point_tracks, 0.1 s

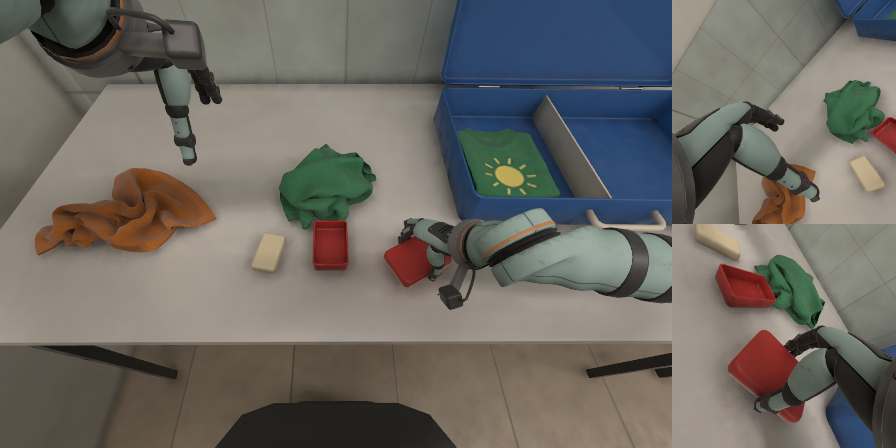R 142 57 506, 0 55 84, -47 -74 48, 68, tips 13 1 105, 18 81 106, 3 81 105. L -146 -110 319, 0 55 83, 0 83 -55, 81, tips 13 10 103, 18 -89 104, 3 -90 105. Base. Head 0 44. Camera 496, 0 -55 -83
0: (438.2, 216.3, 0.406)
1: (433.9, 277.1, 0.485)
2: (402.8, 236.6, 0.527)
3: (0.013, 0.001, 0.105)
4: (0.018, 0.081, 0.106)
5: (0.003, 0.081, 0.105)
10: (138.7, -14.0, 0.219)
11: (187.2, 154.3, 0.291)
12: (210.7, 94.1, 0.347)
13: (0.013, 0.010, 0.103)
14: (0.018, -0.089, 0.104)
15: (0.003, -0.090, 0.105)
base: (0.000, 0.000, 0.000)
head: (-0.002, 0.769)

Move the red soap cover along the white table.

0: (445.4, 214.3, 0.398)
1: (436.8, 272.8, 0.481)
2: (410.4, 238.5, 0.516)
3: (0.013, 0.010, 0.106)
4: (0.018, 0.076, 0.107)
5: (0.003, 0.077, 0.105)
10: (138.8, -14.0, 0.219)
11: (187.2, 154.3, 0.291)
12: (210.7, 94.1, 0.347)
